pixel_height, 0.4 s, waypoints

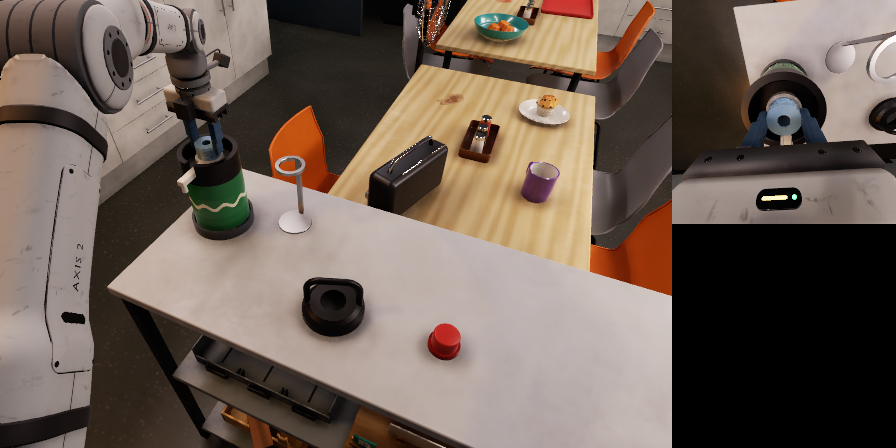R -264 494 744, 0 100 -1, 91 0 -40, 46. Camera 705, 0 70 72, 100 0 0

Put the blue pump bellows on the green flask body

R206144211500500500516
